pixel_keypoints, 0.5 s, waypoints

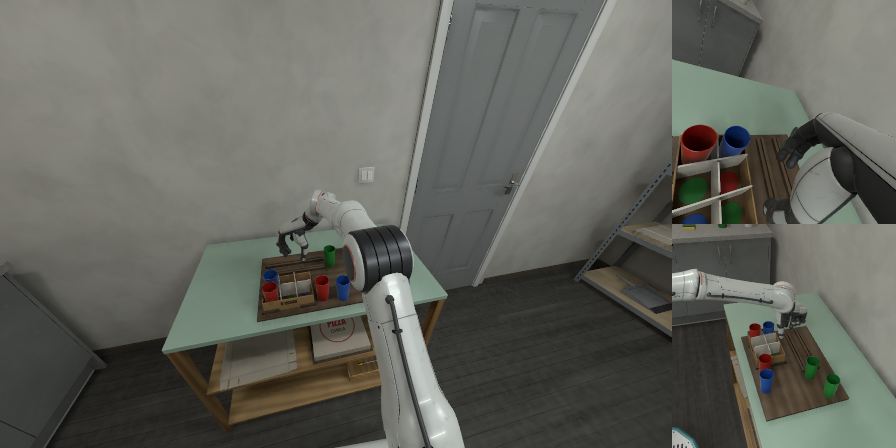R -172 126 933, 0 85 53, -88 -26 41, 60, tips 22 26 177, 34 107 178, 9 107 178, -14 57 94, -31 55 85. Camera 770, 0 -84 -54

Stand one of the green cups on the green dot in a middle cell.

R480495563487534557477524562t500500500i500500500m500500500r500500500l500500500
